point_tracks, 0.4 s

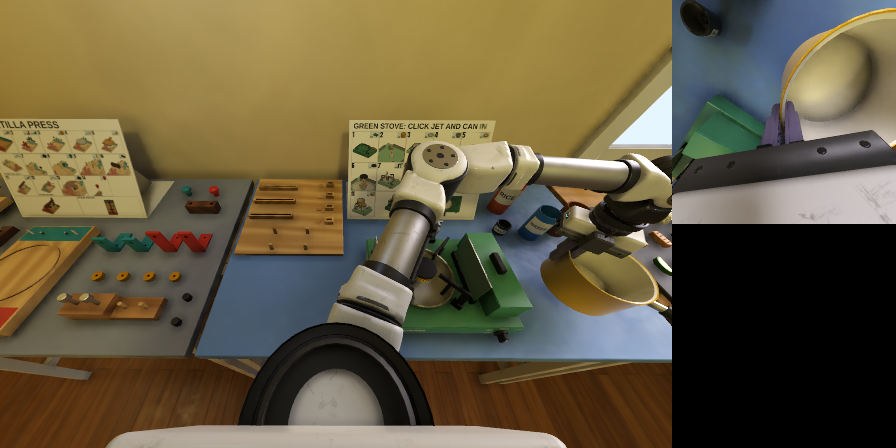R 521 75 523, -1 63 77, 81 45 -36, 5. Base. Head 0 50. Camera 566, 0 -64 -77
0: (606.9, 222.6, 0.430)
1: (552.1, 252.6, 0.527)
2: (564.6, 257.9, 0.518)
base: (0.000, 0.000, 0.000)
head: (0.001, 0.872)

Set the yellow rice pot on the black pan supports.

0: (598.9, 181.8, 0.372)
1: (542.3, 224.8, 0.468)
2: (553.5, 230.1, 0.459)
